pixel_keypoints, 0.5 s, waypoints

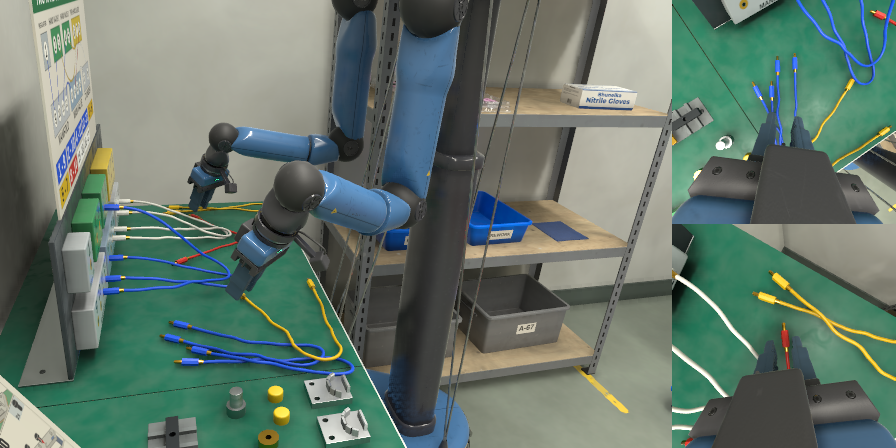R -373 -54 1495, -42 72 55, 54 -29 79, 24. L -159 104 924, -47 71 52, 44 -32 84, 24. Base. Camera 613, 7 -92 -39

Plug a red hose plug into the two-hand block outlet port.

R373434510355487511367481510 L434516500 B500500500
